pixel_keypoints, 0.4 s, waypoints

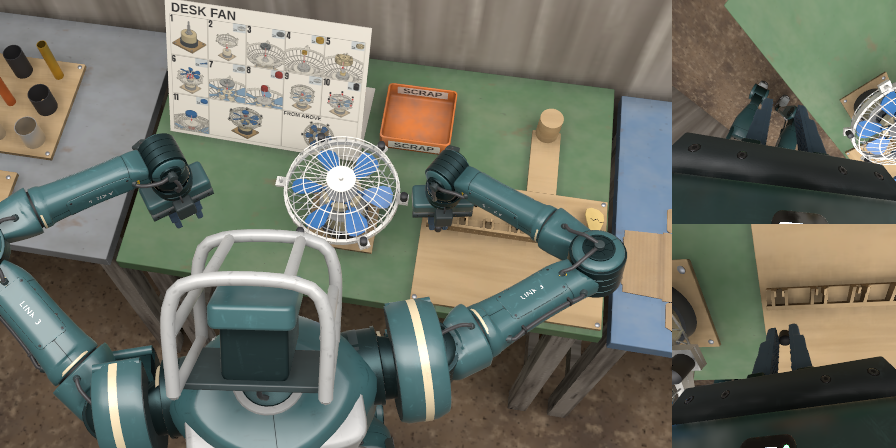R 201 -2 1665, 3 43 90, 100 -2 -3, 14. L -264 -15 1510, 3 42 91, 88 -44 18, 29. Base. Camera 1574, -4 -43 -90

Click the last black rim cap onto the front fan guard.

R580411451572460453581455455 L338440500
